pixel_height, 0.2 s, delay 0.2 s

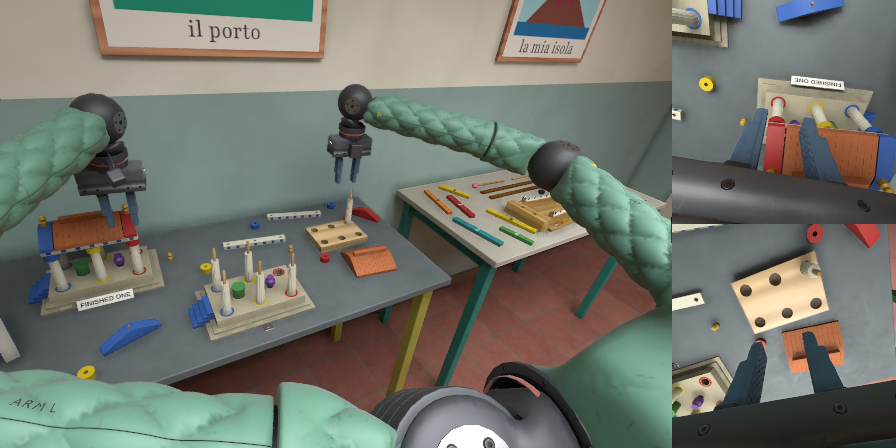R 69 442 954, -1 100 -1, 92 1 38, 36. L -399 440 653, 0 100 0, -92 0 -38, 32. Camera 651, 5 53 85, 100 -9 0

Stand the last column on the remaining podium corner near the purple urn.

R351183161501500499500 L122219211
